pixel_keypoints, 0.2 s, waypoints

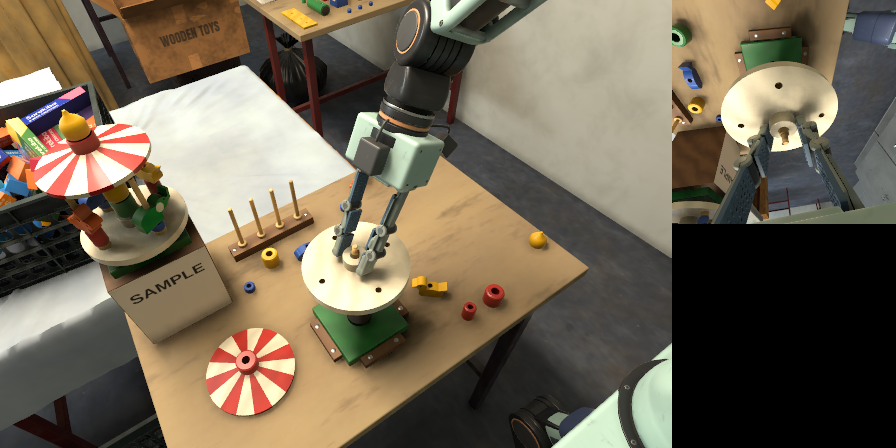R 28 37 578, -28 84 47, 67 52 -52, 35. Base. Camera 656, -7 -66 -75

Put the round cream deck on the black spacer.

R547456552509549542532576552
